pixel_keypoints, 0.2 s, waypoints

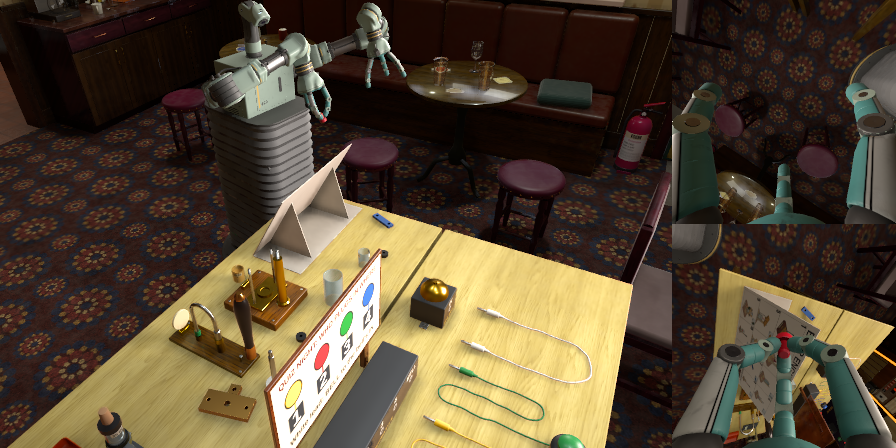R -53 -384 1769, 33 84 43, 69 9 -72, 9, tips 0 -13 146, 11 6 146, -11 6 146. L 199 -586 2009, 31 85 42, -88 43 -22, 142, tips 0 82 147, 71 -41 147, -71 -41 147. Base. Camera 1085, -3 -81 -59

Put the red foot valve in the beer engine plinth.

R471287499481336497485336501t500508496i491495496m509494495 L539235499530291499566269499 B508470505
